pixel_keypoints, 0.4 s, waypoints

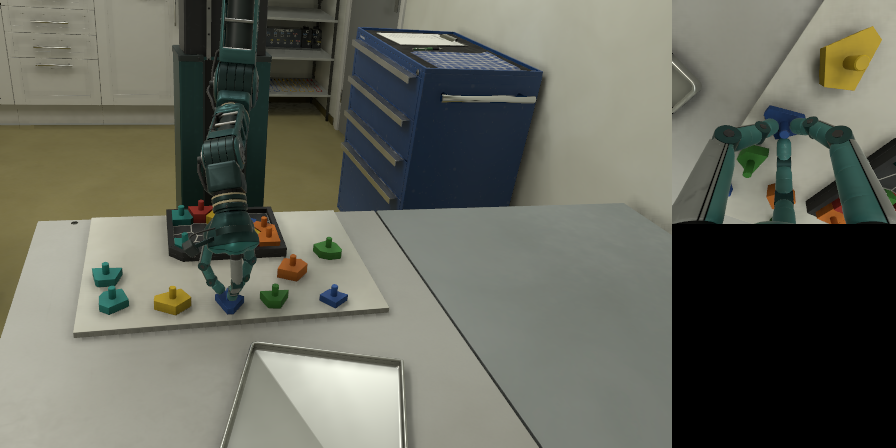R -195 118 1124, -10 88 46, -36 -46 81, 18, tips 0 -17 153, 15 9 152, -15 9 153. Base. Camera 691, 10 -88 -46

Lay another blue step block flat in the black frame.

R395510501395599507393590494t500507498i493496498m509496497
